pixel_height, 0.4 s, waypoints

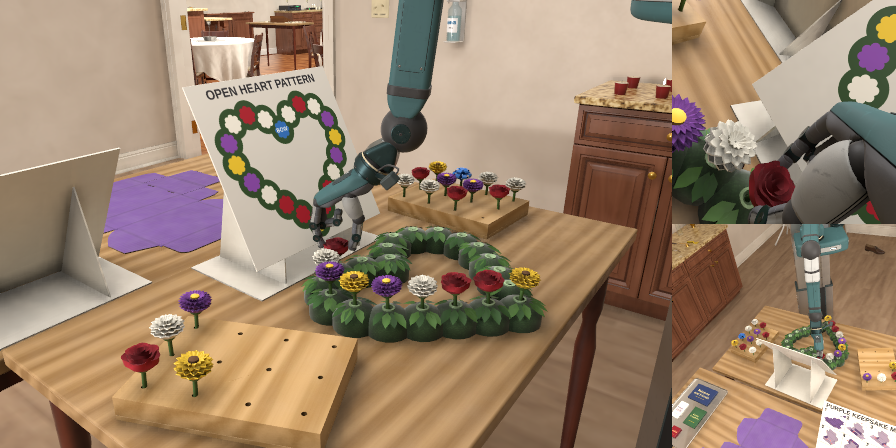R -5 418 942, 0 100 0, -97 0 24, 27, tips 16 17 124, 15 73 126, 7 45 65. Camera 506, 0 38 93, 100 1 0

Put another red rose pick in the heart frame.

R335235099500500500514t500489500i500514500m500499502
